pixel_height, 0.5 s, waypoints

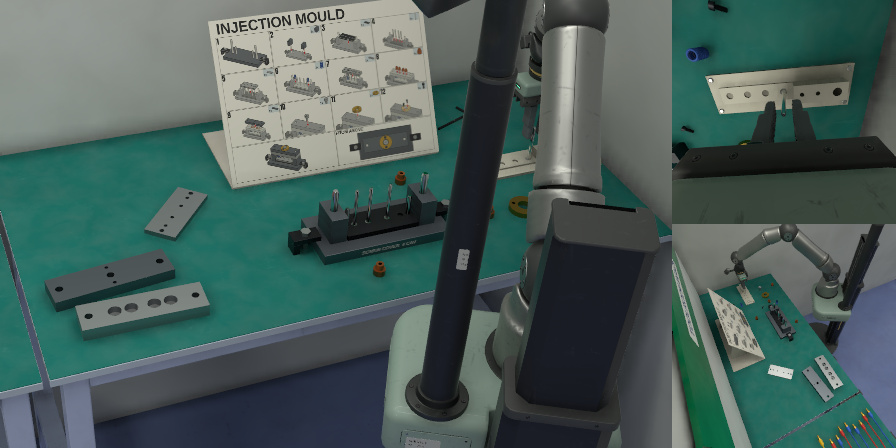R 451 1098 1758, 0 100 0, 92 0 39, 19. Base. Camera 1173, 4 61 79, 100 -7 0

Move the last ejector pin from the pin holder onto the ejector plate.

R533129076500500500481
